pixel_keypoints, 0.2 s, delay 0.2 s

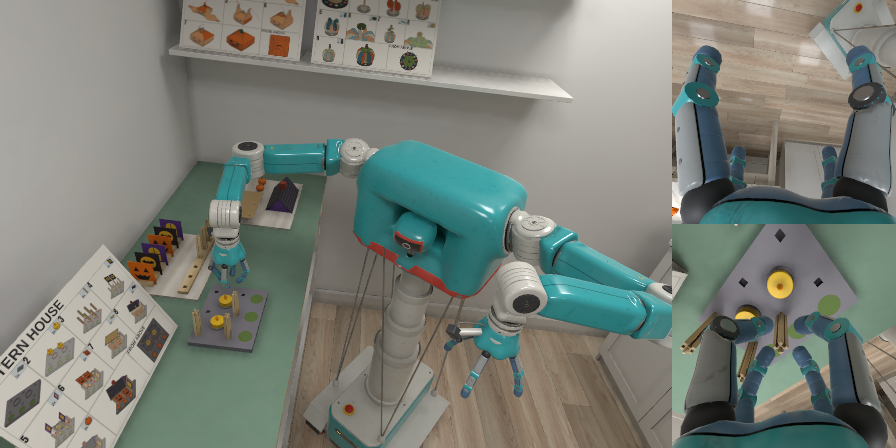R -288 148 1137, -10 81 58, 99 12 0, 31, tips 0 -22 123, 22 0 123, 0 22 123, -22 0 123. L 285 280 815, -10 81 58, -76 -43 48, 126, tips 0 73 123, 73 0 123, 0 -73 123, -73 0 123. Base. Camera 934, 10 -81 -58

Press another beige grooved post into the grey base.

R378495551371544547391548547t500499500i501500500m500501500r500500500 L664651500 B500500500
